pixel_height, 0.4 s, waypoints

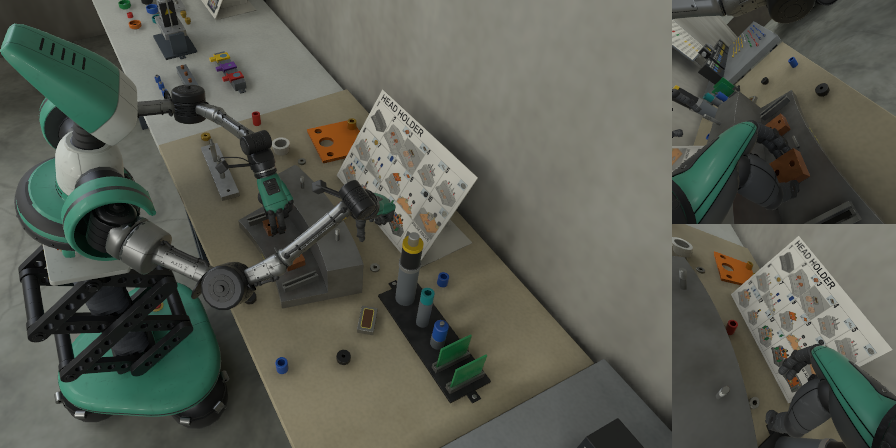R 73 1001 900, -1 100 0, 48 1 88, 52, tips 15 13 124, 23 81 125, 7 81 125, -10 41 66, -21 39 59. L -174 1091 996, 0 100 0, -45 0 89, 34, tips 15 -22 124, 24 -71 126, 7 -71 126, -10 -43 56, -22 -41 51. Base. Camera 1168, 0 74 67, 100 1 0

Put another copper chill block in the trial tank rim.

R368227168500500500501t500500500i500500500m500501500r500500500l500500500 L273223073500498499485t503469490i498516496m499515495r500500500l500500500
